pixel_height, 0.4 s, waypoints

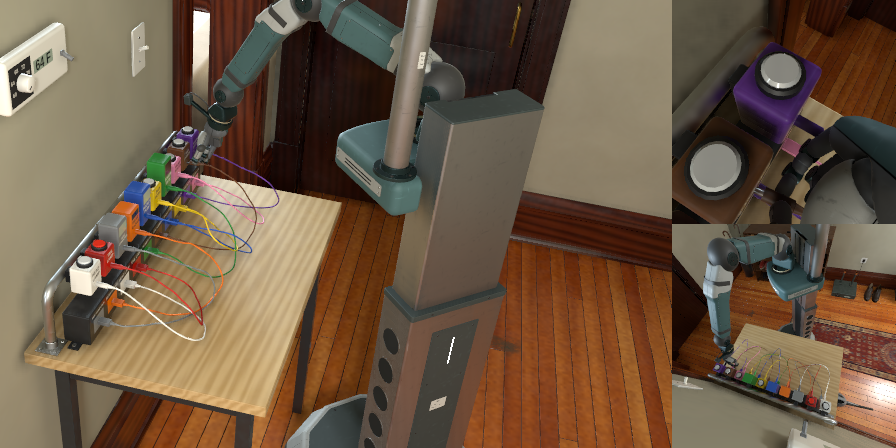R -251 1088 1860, -39 79 -47, 14 56 82, 0, tips 17 36 106, 20 55 109, 7 45 63. Base. Camera 1216, 6 55 83, 99 -11 0

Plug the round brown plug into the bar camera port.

R189165129499504500500t505523485i504477481 B500500500
